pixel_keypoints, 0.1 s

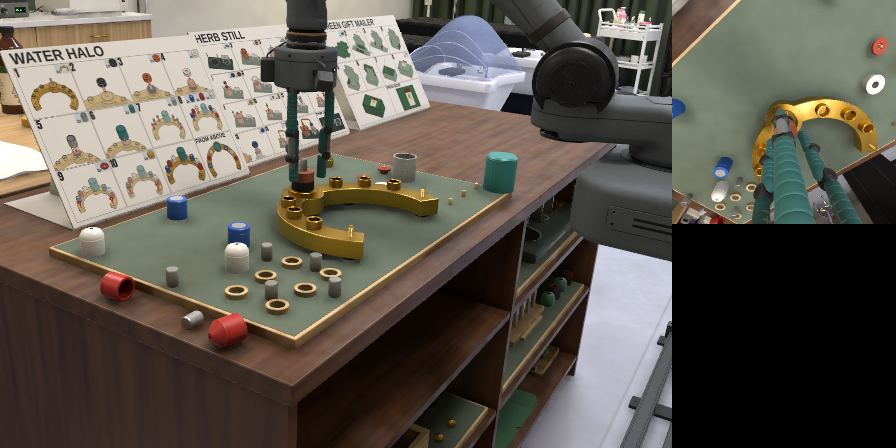R -55 -92 1197, -4 94 34, 44 -29 85, 47. Base. Camera 426, 4 -94 -35

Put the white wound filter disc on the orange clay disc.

R468301497 B500500500
